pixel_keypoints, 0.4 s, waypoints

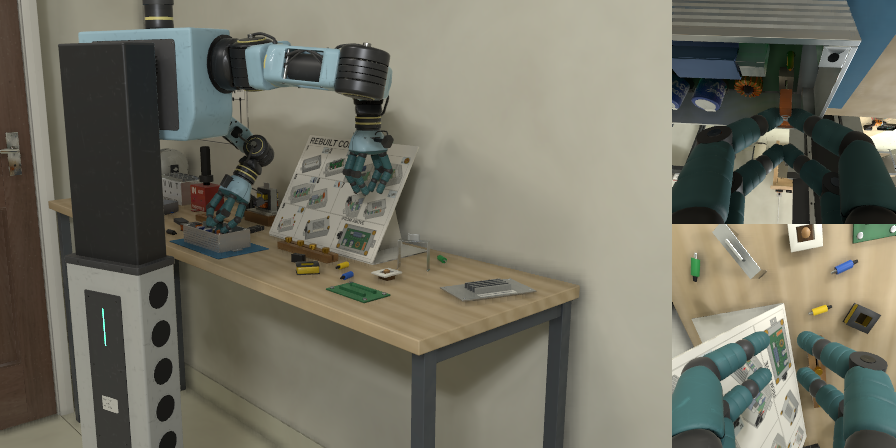R 74 -84 1714, 1 98 21, -86 12 -50, 22, tips 19 -19 131, 19 19 131, -19 19 131, -19 -19 131. L -300 4 1874, -46 87 -18, 65 20 -73, 2, tips 18 10 129, 19 -8 130, -19 -5 130, -19 4 130. Base. Camera 461, -1 -98 -21

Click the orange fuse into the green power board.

R531366500537443499524446501i500500500m500501500r500499500 L404444501382505502379504499t500474485i501541463m500538467r500461464 B500500500
